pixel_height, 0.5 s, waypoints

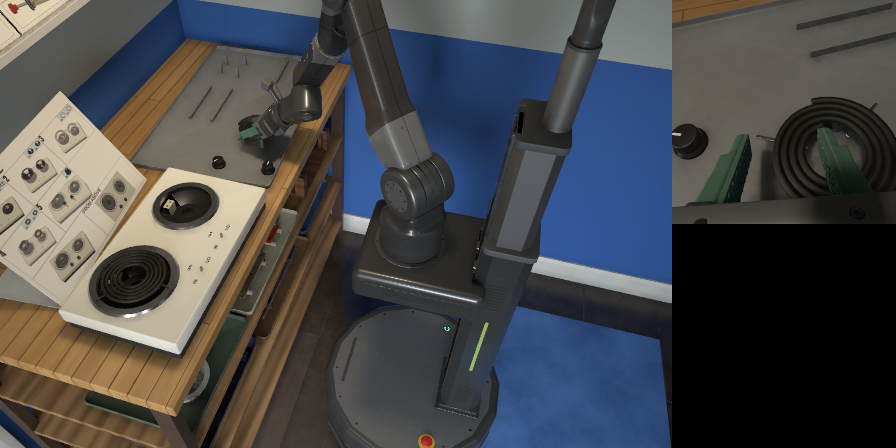R -236 945 1222, -73 59 35, 43 0 90, 52. Base. Camera 1016, 0 74 67, 100 0 0

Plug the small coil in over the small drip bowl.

R249132052500500500500 B500500500
